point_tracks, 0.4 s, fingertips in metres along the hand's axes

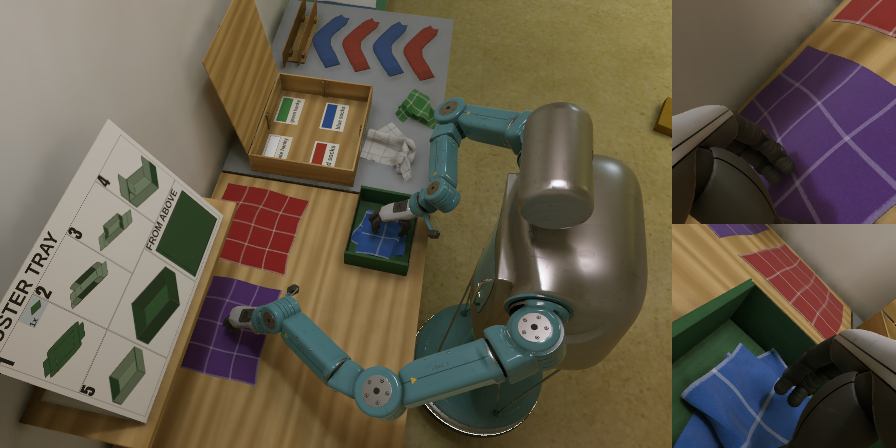R 149 20 1402, -4 51 86, -97 -21 8, 52, tips 15 13 124, 21 81 125, 4 80 125. L -221 265 1279, -1 52 85, 97 20 -11, 46, tips 15 -16 125, 21 -77 125, 4 -77 125. Base. Camera 1256, 0 -52 -85
0: (394.1, 207.0, 1.299)
1: (400.9, 233.0, 1.399)
2: (375.6, 227.5, 1.405)
3 thumb: (0.015, 0.013, 0.124)
4 index: (0.021, 0.081, 0.125)
5 middle: (0.004, 0.080, 0.125)
10: (241.8, 309.5, 1.176)
11: (260.9, 329.9, 1.275)
12: (236.3, 324.1, 1.282)
13 thumb: (0.015, -0.016, 0.125)
14 index: (0.021, -0.077, 0.125)
15 middle: (0.004, -0.077, 0.125)
base: (0.000, 0.000, 0.000)

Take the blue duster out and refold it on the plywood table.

0: (394.4, 210.4, 1.312)
1: (401.0, 235.8, 1.412)
2: (376.0, 230.4, 1.418)
10: (241.8, 309.5, 1.176)
11: (261.0, 329.9, 1.275)
12: (236.2, 324.1, 1.282)
14 index: (0.021, -0.077, 0.126)
15 middle: (0.004, -0.077, 0.126)
